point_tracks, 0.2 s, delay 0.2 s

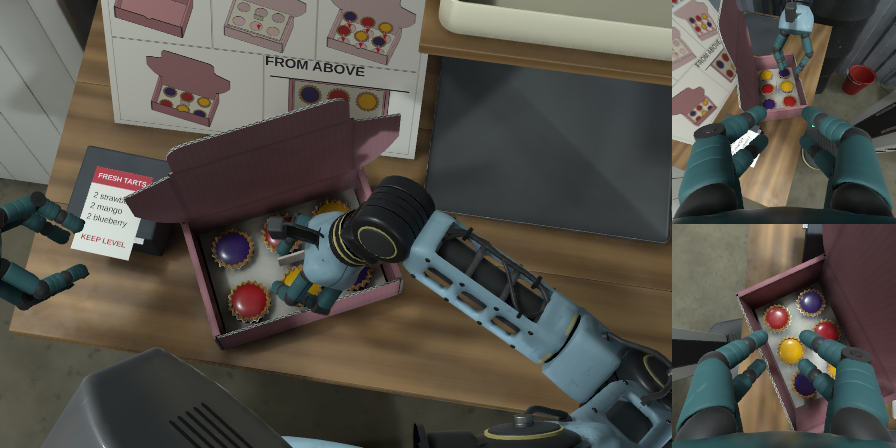R -47 56 1180, -48 27 83, 10 -93 36, 32, tips 19 -24 131, 19 24 131, -19 24 131, -19 -29 131. L -289 32 1055, 77 9 63, 16 93 -32, 36, tips 19 26 131, 19 -26 131, -19 -26 131, -19 26 131. Base. Camera 1255, -2 -33 -94
0: (344.0, 243.8, 1.080)
1: (292.9, 290.2, 1.171)
2: (297.8, 249.4, 1.189)
3: (0.019, -0.024, 0.131)
4: (0.019, 0.024, 0.131)
5: (-0.019, 0.024, 0.131)
6: (-0.019, -0.029, 0.131)
10: (-49.3, 244.3, 0.979)
11: (66.7, 277.3, 1.046)
12: (62.9, 228.4, 1.064)
13: (0.019, 0.026, 0.131)
14: (0.019, -0.026, 0.131)
15: (-0.019, -0.026, 0.131)
16: (-0.019, 0.026, 0.131)
base: (0.000, 0.000, 0.000)

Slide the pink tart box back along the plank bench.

0: (385.5, 243.1, 1.095)
1: (331.6, 303.1, 1.174)
2: (322.1, 259.7, 1.193)
3: (0.019, -0.026, 0.131)
4: (0.019, 0.026, 0.131)
5: (-0.019, 0.026, 0.131)
6: (-0.019, -0.026, 0.131)
10: (-49.1, 244.2, 0.979)
11: (66.8, 277.5, 1.046)
12: (63.0, 228.2, 1.064)
